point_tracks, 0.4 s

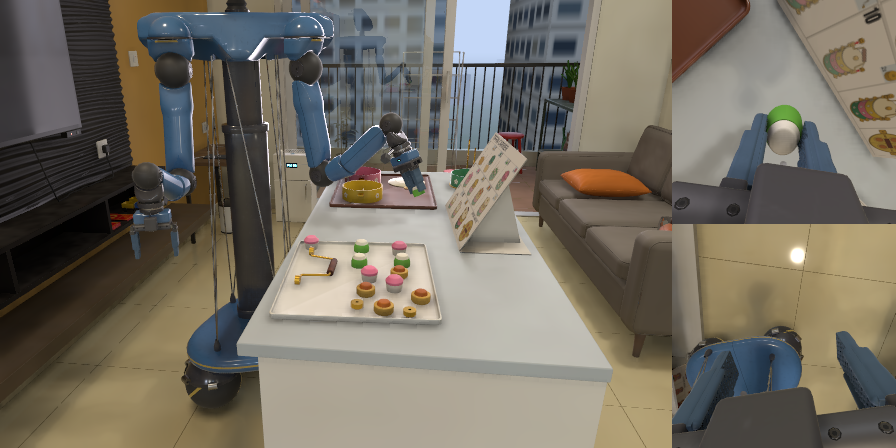R -513 82 1432, 2 96 29, -98 7 -16, 94. L 264 -116 1627, 39 92 9, 49 -12 -86, 32. Base. Camera 1361, -1 -94 -34
0: (151.0, 211.1, 1.397)
1: (176.8, 249.9, 1.441)
2: (135.3, 253.0, 1.422)
10: (402.1, 153.2, 1.616)
11: (421.2, 185.9, 1.604)
12: (411.1, 188.8, 1.649)
base: (0.000, 0.000, 0.000)

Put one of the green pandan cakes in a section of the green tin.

0: (151.1, 211.1, 1.397)
1: (176.8, 249.9, 1.441)
2: (135.4, 252.9, 1.422)
10: (416.0, 146.7, 1.682)
11: (434.6, 177.9, 1.685)
12: (424.8, 179.8, 1.728)
